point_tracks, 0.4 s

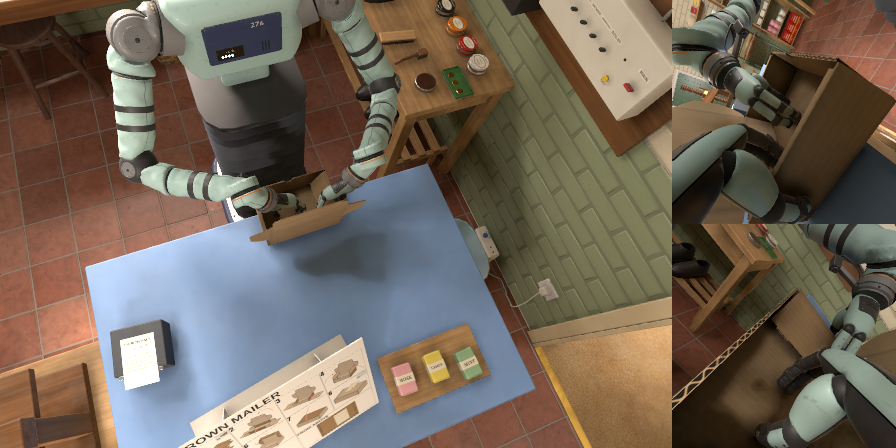R -138 -33 1237, -4 44 89, 96 -23 16, 44, tips 13 12 105, 18 68 105, 3 68 105. L -12 -42 1231, -4 64 77, 91 -29 29, 37, tips 13 -14 105, 18 -63 105, 3 -65 105. Base. Camera 2031, 8 -35 -93
0: (283.8, 189.9, 1.130)
1: (275.5, 214.0, 1.232)
2: (297.3, 209.1, 1.242)
3: (0.013, 0.012, 0.105)
4: (0.018, 0.068, 0.105)
5: (0.003, 0.068, 0.105)
10: (332.1, 177.8, 1.139)
11: (340.0, 205.4, 1.239)
12: (321.5, 211.1, 1.222)
13: (0.013, -0.014, 0.105)
14: (0.018, -0.063, 0.105)
15: (0.003, -0.065, 0.105)
base: (0.000, 0.000, 0.000)

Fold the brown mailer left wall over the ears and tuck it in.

0: (283.8, 191.4, 1.138)
1: (275.3, 215.2, 1.240)
2: (297.3, 210.2, 1.250)
3: (0.015, 0.013, 0.105)
4: (0.019, 0.072, 0.106)
5: (0.003, 0.067, 0.105)
10: (329.5, 177.0, 1.156)
11: (339.9, 206.6, 1.248)
12: (325.9, 211.6, 1.238)
13: (0.013, -0.022, 0.103)
14: (0.018, -0.057, 0.104)
15: (0.003, -0.059, 0.105)
